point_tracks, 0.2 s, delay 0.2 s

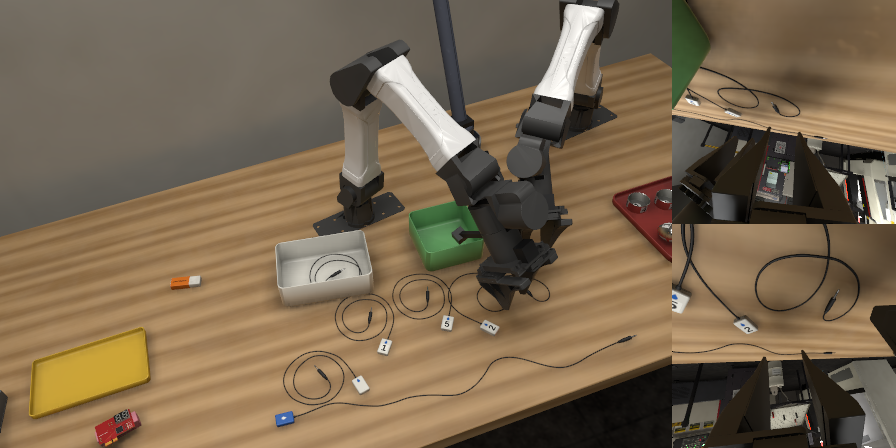R 307 126 1034, 47 85 25, 75 -53 40, 44. L 367 61 1104, 10 100 1, 100 -10 1, 34. Camera 1738, -11 -70 -71
0: (483.2, 237.5, 1.005)
1: (499.8, 306.2, 1.021)
2: (522.7, 285.0, 1.047)
10: (526.3, 191.4, 1.103)
11: (546.6, 254.2, 1.104)
12: (517.9, 257.0, 1.104)

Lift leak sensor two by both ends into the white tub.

0: (455.4, 261.1, 1.016)
1: (480.0, 326.0, 1.033)
2: (497.9, 301.5, 1.064)
10: (516.8, 210.9, 1.086)
11: (541.6, 271.8, 1.096)
12: (513.7, 277.6, 1.093)
